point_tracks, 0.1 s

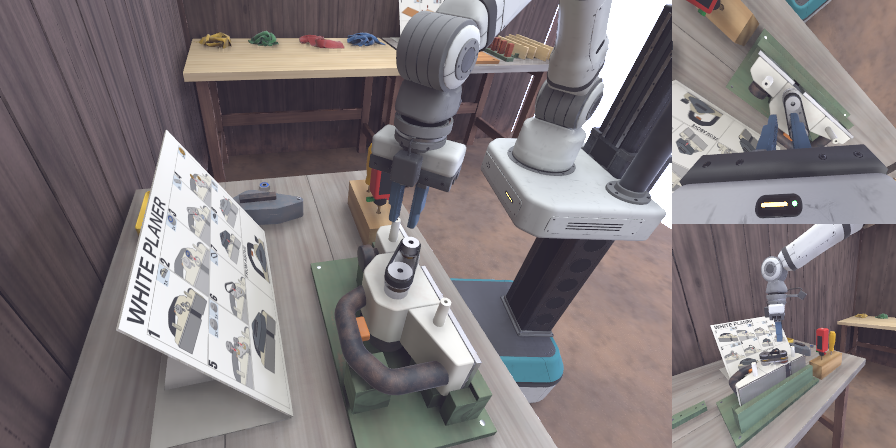R 100 -13 531, -4 78 63, 86 35 -37, 18. Base. Camera 537, 4 -78 -63
0: (418.4, 139.0, 0.456)
1: (391.4, 210.0, 0.539)
2: (415.6, 218.7, 0.524)
base: (0.000, 0.000, 0.000)

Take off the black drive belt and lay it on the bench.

0: (436.8, 150.3, 0.434)
1: (405.0, 223.6, 0.515)
2: (431.9, 230.7, 0.505)
